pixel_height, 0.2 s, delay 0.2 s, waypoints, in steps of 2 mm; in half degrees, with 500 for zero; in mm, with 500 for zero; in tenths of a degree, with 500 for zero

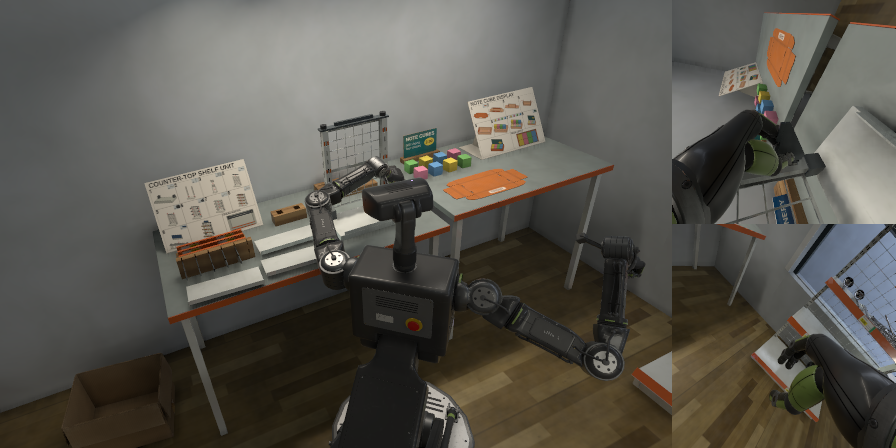R 773 931 1060, 7 100 5, 78 -8 63, 42, tips 15 18 124, 24 75 125, 6 75 125, -10 40 66, -21 39 59. L 169 926 1732, -18 82 54, -93 3 -36, 0, tips 15 -40 124, 23 -53 126, 7 -53 126, -10 -42 56, -22 -42 51. Base. Camera 1798, -4 53 85, 100 7 0

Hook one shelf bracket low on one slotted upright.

R614280433500500500500t500499500m500501500r500500499l500500500 L389186436501499500500t501488496i499505498m499506497r499500501l501500500 B500500500
